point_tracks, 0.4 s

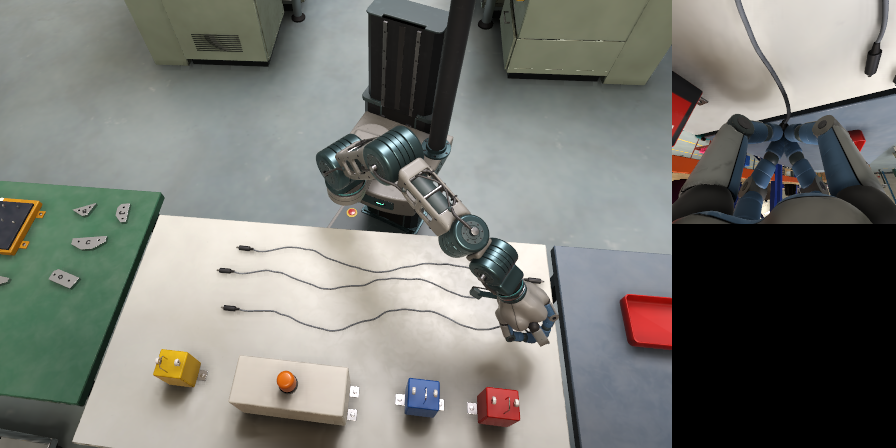R 448 244 1001, 56 66 51, 82 -51 -25, 4, tips 0 -15 154, 14 0 154, 0 8 157, -8 0 157. Base. Camera 1100, -7 -52 -85
0: (518.4, 302.4, 0.940)
1: (532.7, 335.7, 1.004)
2: (542.9, 330.8, 0.998)
3: (0.000, -0.015, 0.154)
4: (0.014, 0.000, 0.154)
5: (0.000, 0.008, 0.157)
6: (-0.008, 0.000, 0.157)
base: (0.000, 0.000, 0.000)

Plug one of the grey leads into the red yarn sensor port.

0: (513.6, 297.8, 0.925)
1: (523.6, 337.8, 0.983)
2: (533.2, 336.1, 0.975)
3: (0.000, 0.012, 0.134)
4: (-0.027, 0.000, 0.117)
5: (0.000, -0.038, 0.109)
6: (0.038, 0.000, 0.110)
